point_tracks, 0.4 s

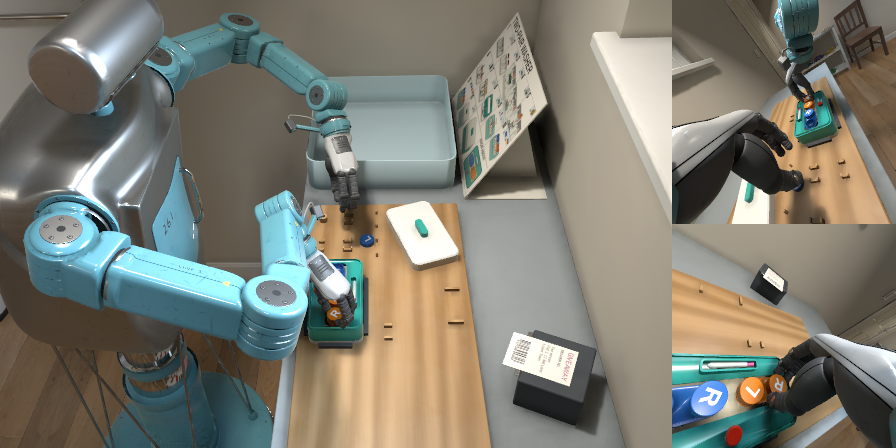R -2 165 1274, 7 73 68, 69 46 -56, 24, tips 15 27 125, 25 65 126, 6 66 125. L 13 -49 1431, 4 88 48, -37 -43 82, 33, tips 15 -23 125, 24 -71 125, 6 -71 125. Base. Camera 1067, -5 -73 -68
0: (329.1, 267.7, 1.192)
1: (325.8, 305.3, 1.286)
2: (342.1, 317.7, 1.261)
3: (0.015, 0.027, 0.125)
4: (0.025, 0.065, 0.126)
5: (0.006, 0.066, 0.125)
10: (339.2, 146.8, 1.374)
11: (336.4, 194.9, 1.453)
12: (345.9, 205.1, 1.410)
13: (0.015, -0.023, 0.125)
14: (0.024, -0.071, 0.125)
15: (0.006, -0.071, 0.125)
base: (0.000, 0.000, 0.000)

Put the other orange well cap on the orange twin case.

0: (329.3, 267.9, 1.192)
1: (324.3, 305.3, 1.287)
2: (343.8, 318.5, 1.261)
3: (0.014, 0.023, 0.125)
4: (0.025, 0.068, 0.126)
5: (0.007, 0.068, 0.125)
10: (339.1, 146.9, 1.374)
11: (336.3, 194.9, 1.453)
12: (345.9, 205.2, 1.409)
14: (0.024, -0.071, 0.126)
15: (0.007, -0.071, 0.126)
